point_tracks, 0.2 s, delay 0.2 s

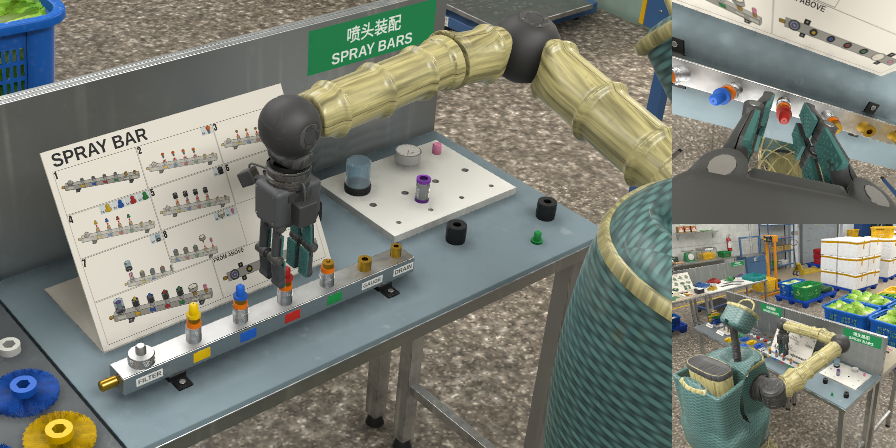R -74 60 1653, -5 84 54, 78 -31 54, 36. Base. Camera 1050, 4 -84 -54
0: (286.9, 194.3, 1.589)
1: (269.6, 270.0, 1.638)
2: (300.2, 257.6, 1.669)
base: (0.000, 0.000, 0.000)

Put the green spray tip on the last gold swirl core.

0: (293.1, 172.0, 1.574)
1: (275.5, 249.1, 1.624)
2: (306.3, 236.9, 1.654)
